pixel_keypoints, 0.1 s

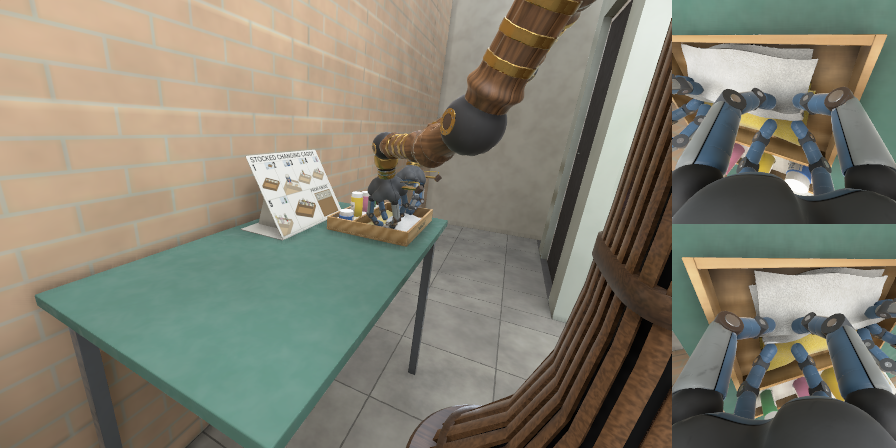R 280 -60 1278, -20 98 0, -93 -19 -31, 40, tips 0 -31 179, 29 0 179, 0 29 179, -29 0 179. L 189 -13 1120, 13 81 58, 28 53 -80, 41, tips 0 31 179, 29 0 179, 0 -29 178, -29 0 179. Base. Camera 378, 4 -95 -31

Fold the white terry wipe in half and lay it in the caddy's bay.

R572434500574480502559474499t500499500i503500501m500502501r498500501 L550450500556501496547486504t500501500i502500500m500497501r498500500 B500500500
